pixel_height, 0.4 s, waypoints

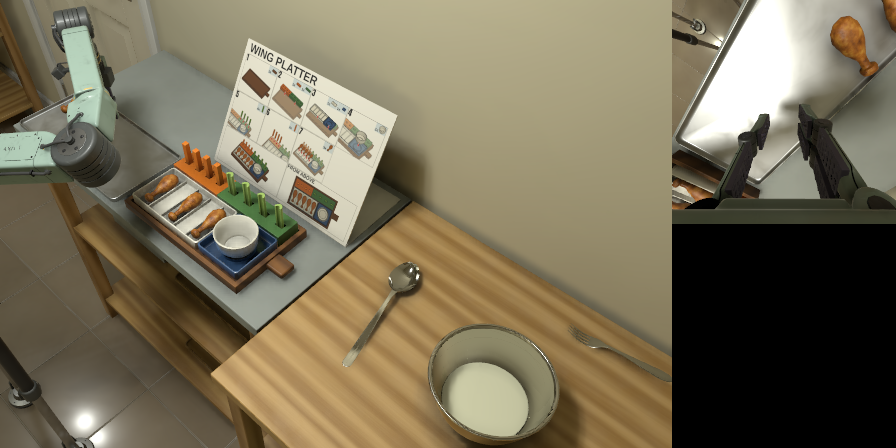R -555 958 1231, 0 100 -1, 6 1 100, 36. Base. Camera 1035, 0 74 68, 100 0 0

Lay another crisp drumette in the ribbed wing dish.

R091097075501430500500 B500500500
